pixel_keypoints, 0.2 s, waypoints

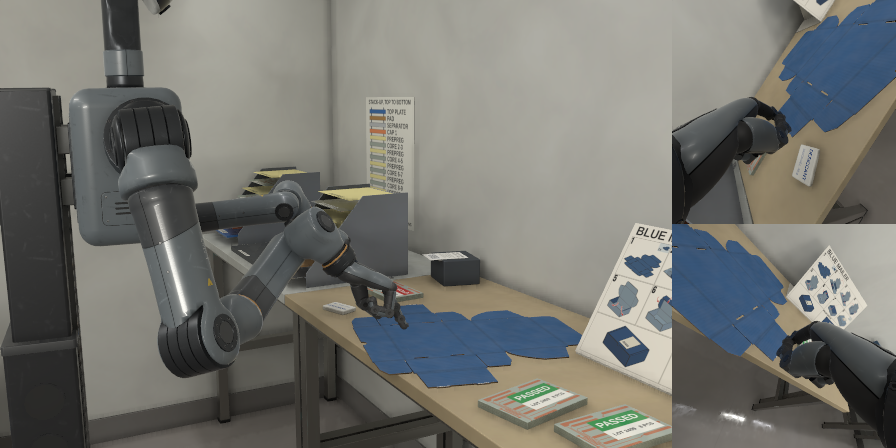R 75 193 1325, 11 99 6, 96 -12 25, 0, tips 36 77 95, 29 106 124, 6 41 65, -13 37 59. L 0 117 1778, 6 95 32, -100 7 -3, 0, tips 35 -77 95, 29 -106 123, 6 -41 64, -13 -37 59. Base. Camera 1344, -2 -98 -18

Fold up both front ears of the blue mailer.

R537626519539721519549717519t500500499i500504497m500500500r500500501 L501556504500623503508622503t500500499i501496497m500500501r500500501 B500500500
